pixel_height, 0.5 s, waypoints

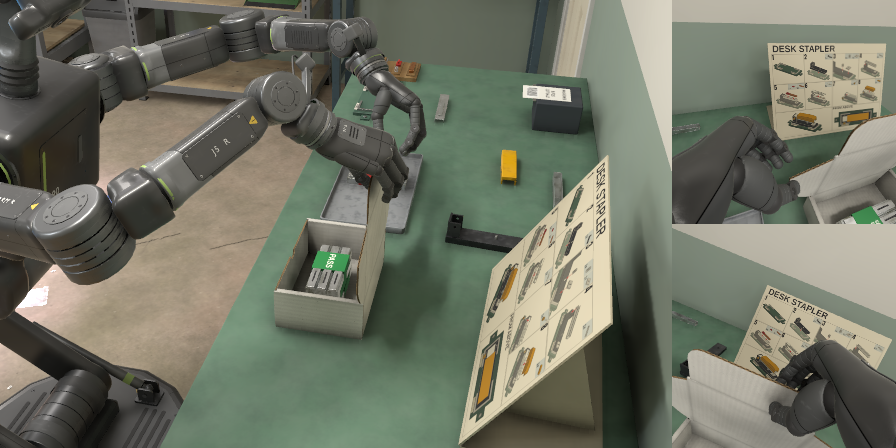R 71 589 1000, 24 92 30, 96 -18 -21, 16, tips 15 31 124, 21 62 126, 4 63 126, -12 62 122, -28 64 109. L 108 633 1199, -14 77 -63, -98 0 22, 22, tips 15 -28 125, 21 -65 125, 4 -66 125, -13 -66 122, -27 -68 109. Base. Camera 845, 1 56 83, 100 -1 0

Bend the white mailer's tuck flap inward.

R371191235492500464484t501515496i500490497m500492498r500497500l500497500 L393144212500500500499t500500500i500500501m500500500r500500500l500500500 B500500500
